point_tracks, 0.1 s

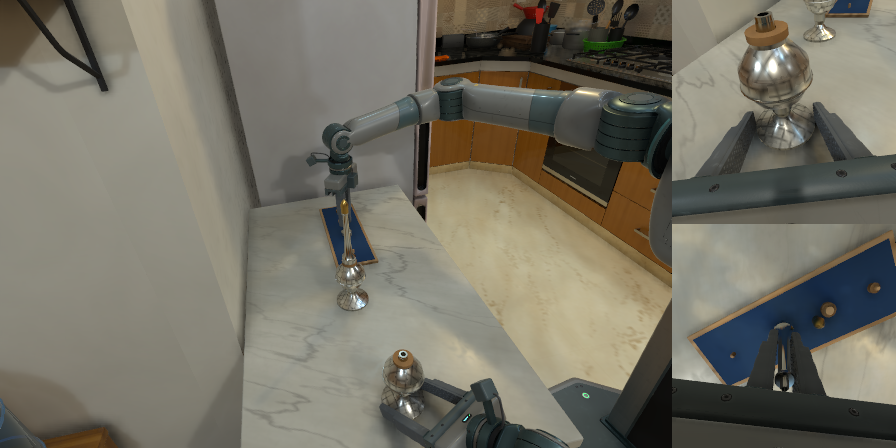R 28 -11 1134, 9 84 54, 41 -53 74, 17. L 126 319 690, -51 5 86, 78 -40 49, 78. Base. Camera 667, -9 -84 -54
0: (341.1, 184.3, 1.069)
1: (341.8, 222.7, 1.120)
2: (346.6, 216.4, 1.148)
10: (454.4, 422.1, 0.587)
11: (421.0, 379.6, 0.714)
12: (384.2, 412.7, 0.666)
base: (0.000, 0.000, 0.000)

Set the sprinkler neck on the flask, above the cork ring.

0: (340.9, 182.0, 1.065)
1: (342.6, 219.2, 1.122)
2: (345.3, 215.8, 1.137)
10: (454.4, 422.1, 0.587)
11: (419.2, 381.2, 0.711)
12: (386.2, 410.9, 0.668)
